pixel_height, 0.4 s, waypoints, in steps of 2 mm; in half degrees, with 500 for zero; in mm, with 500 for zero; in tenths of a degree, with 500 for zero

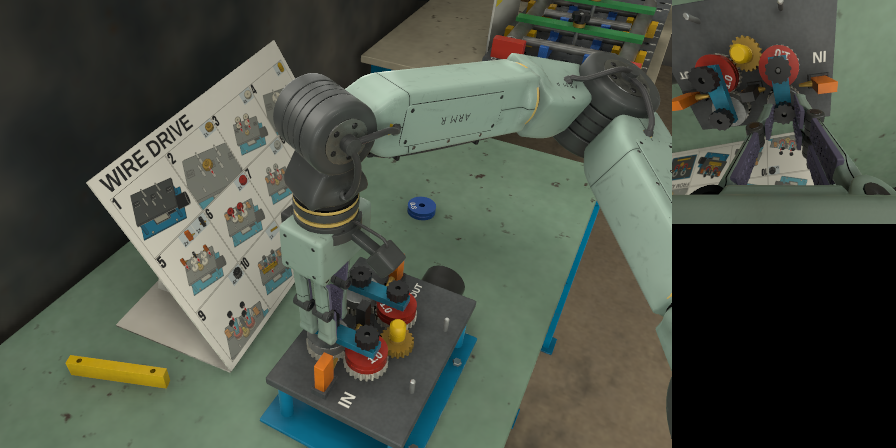R -11 506 440, 0 100 0, -60 0 -80, 23. Base. Camera 1467, 0 65 76, 100 0 0

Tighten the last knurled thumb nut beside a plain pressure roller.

R327313481500597500477 B500500500
